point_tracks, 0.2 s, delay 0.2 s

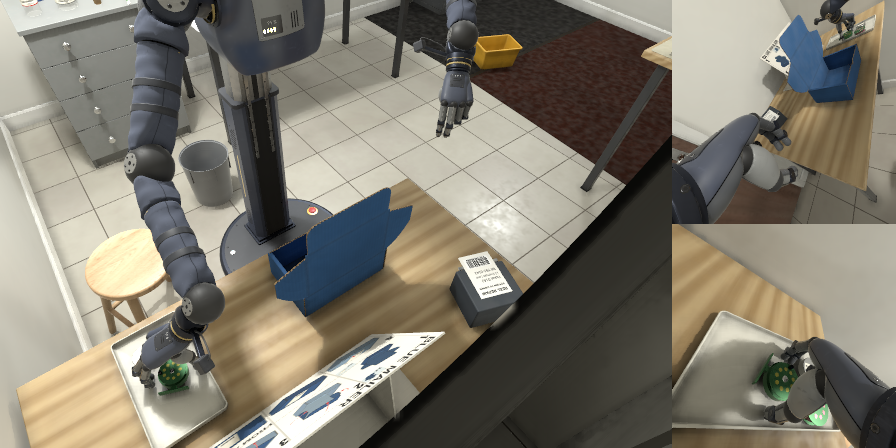R -332 303 874, -2 65 76, -94 24 -23, 76, tips 15 1 124, 24 92 126, 7 92 125, -10 40 66, -21 39 59. L 272 -246 1095, -4 77 64, 15 -63 77, 32, tips 15 -24 124, 24 -70 125, 6 -70 125, -10 -40 66, -21 -39 59. Base. Camera 1665, 1 -65 -76
0: (154.8, 346.1, 0.782)
1: (196.4, 364.0, 0.885)
2: (147.8, 379.1, 0.863)
3: (0.015, 0.001, 0.124)
4: (0.024, 0.092, 0.126)
5: (0.007, 0.092, 0.125)
6: (-0.010, 0.040, 0.066)
7: (-0.021, 0.039, 0.059)
10: (451.3, 80.8, 1.018)
11: (440.9, 122.3, 1.115)
12: (441.7, 131.5, 1.075)
13: (0.015, -0.024, 0.124)
14: (0.024, -0.070, 0.125)
15: (0.006, -0.070, 0.125)
16: (-0.010, -0.040, 0.066)
17: (-0.021, -0.039, 0.059)
base: (0.000, 0.000, 0.000)

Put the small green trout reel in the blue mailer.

0: (153.5, 346.2, 0.781)
1: (189.2, 366.0, 0.880)
2: (154.1, 377.0, 0.865)
3: (0.015, 0.016, 0.124)
4: (0.024, 0.079, 0.126)
5: (0.006, 0.078, 0.125)
10: (451.3, 80.8, 1.018)
11: (440.9, 122.4, 1.115)
12: (441.8, 131.6, 1.075)
13: (0.015, -0.023, 0.125)
14: (0.024, -0.071, 0.125)
15: (0.006, -0.071, 0.125)
16: (-0.010, -0.040, 0.065)
17: (-0.021, -0.039, 0.060)
